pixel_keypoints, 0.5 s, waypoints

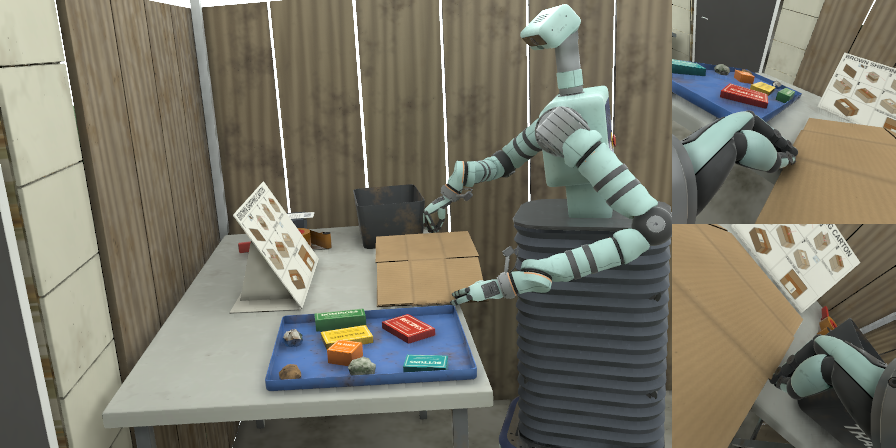R 308 25 2161, 7 96 26, -100 6 6, 0, tips 10 38 102, 18 35 103, 2 42 106. L 305 181 1747, -56 27 78, 76 -21 62, 0, tips 11 -37 104, 18 -41 105, 1 -52 110. Base. Camera 660, -8 -96 -25

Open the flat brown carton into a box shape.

R597425468601483468595484468t500500499i504506502m501500500 L652592504621605504615608505t502495499i499505498m503515494 B500500500
